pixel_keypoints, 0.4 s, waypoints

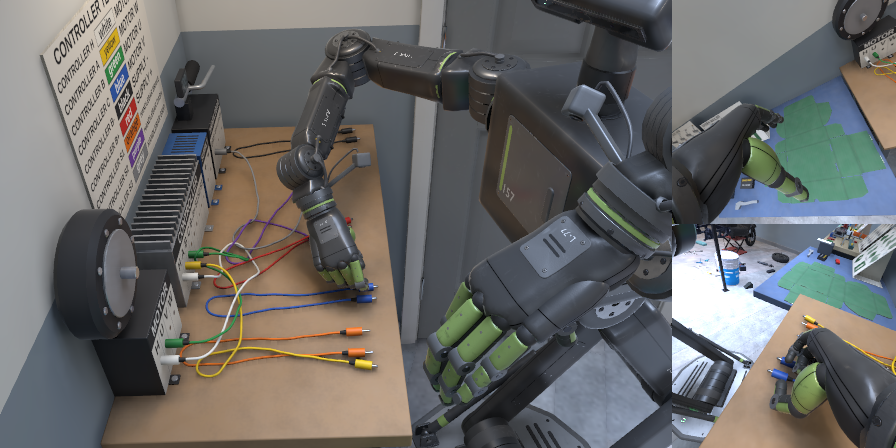R 49 95 1077, 44 69 58, 10 60 -79, 15, tips 17 25 106, 17 68 107, 6 43 74, -10 40 66, -21 39 60. L 137 104 508, 2 78 63, 96 -18 19, 96, tips 15 12 123, 21 -106 124, 4 -106 125, -13 -107 122, -28 -104 102. Base. Camera 1634, -2 -78 -63

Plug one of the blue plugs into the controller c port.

R497508496526569495528587499t500502500i500497500m500500499r500500500l500500500 L689521500727663500599710500t500500500 B500500500
